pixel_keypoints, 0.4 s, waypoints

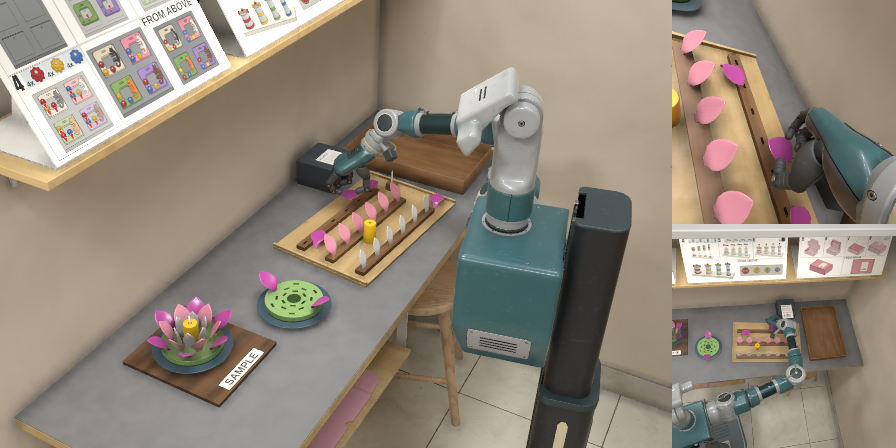R 32 -76 2041, -2 80 61, -99 5 -10, 20, tips 17 22 107, 17 69 108, 6 44 64, -10 41 57, -21 40 52. Base. Camera 1125, 0 -83 -56

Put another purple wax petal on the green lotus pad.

R508386476513446476503447477t500506498i501494498m500501498r499501499l500500499 B500500500
